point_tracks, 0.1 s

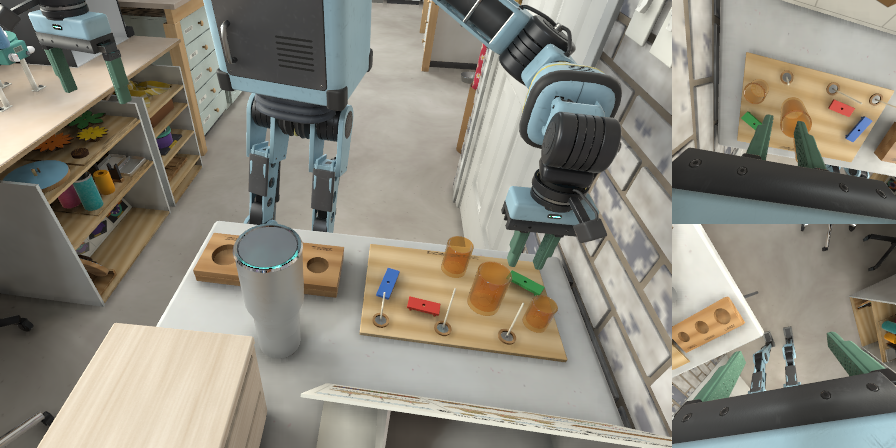R -414 -232 705, -2 76 65, -93 -24 26, 110. L 303 56 651, -2 76 65, -99 -10 9, 30. Base. Camera 620, 2 -76 -65
0: (65.9, 12.5, 0.626)
1: (124.9, 94.8, 0.688)
2: (65.8, 82.9, 0.721)
10: (552.5, 197.4, 0.574)
11: (509.2, 256.1, 0.654)
12: (541.4, 259.6, 0.649)
base: (0.000, 0.000, 0.000)

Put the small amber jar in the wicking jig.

0: (65.7, 12.2, 0.626)
1: (124.7, 94.5, 0.688)
2: (65.7, 82.6, 0.721)
10: (555.5, 200.9, 0.576)
11: (502.9, 258.0, 0.657)
12: (553.0, 263.5, 0.650)
